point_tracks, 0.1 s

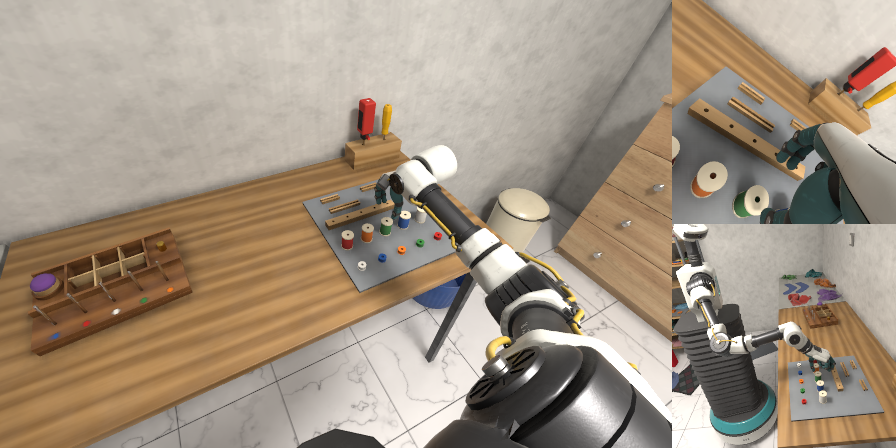R 139 -45 857, -3 71 71, -40 -66 64, 51, tips 15 14 124, 24 80 125, 6 80 125, -10 40 66, -21 39 60. Base. Head -37 43. Camera 1452, 2 -71 -70
0: (394.2, 168.9, 0.772)
1: (394.0, 214.6, 0.834)
2: (380.5, 197.9, 0.879)
3: (0.015, 0.014, 0.124)
4: (0.024, 0.080, 0.125)
5: (0.006, 0.080, 0.125)
6: (-0.010, 0.040, 0.066)
7: (-0.021, 0.039, 0.060)
base: (0.000, 0.000, 0.000)
head: (-0.643, 0.743)

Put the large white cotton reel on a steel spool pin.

0: (414.6, 166.4, 0.790)
1: (412.1, 211.6, 0.851)
2: (400.3, 194.9, 0.899)
3: (0.015, 0.013, 0.124)
7: (-0.021, 0.039, 0.059)
head: (-0.641, 0.743)
